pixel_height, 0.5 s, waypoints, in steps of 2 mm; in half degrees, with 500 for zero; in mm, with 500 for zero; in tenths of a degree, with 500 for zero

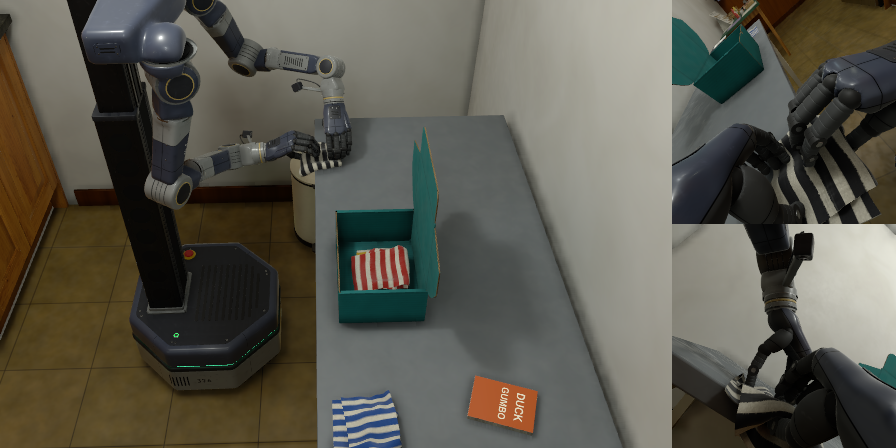R -75 1226 1587, 84 53 8, 53 -85 5, 23, tips 15 28 125, 21 66 126, 4 66 126, -13 66 122, -28 68 109. L -19 1225 1598, 0 100 -4, -12 4 99, 47, tips 15 -16 124, 21 -77 125, 4 -78 125, -13 -78 122, -28 -80 109. Base. Camera 2044, 0 69 72, 100 0 0

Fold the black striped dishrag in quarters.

R304153407500500500516t500491500i500509500m500509500r500509500l500509500 L333149408500500500501t501500500i500500500m500500500r500500500l500500500 B500500500
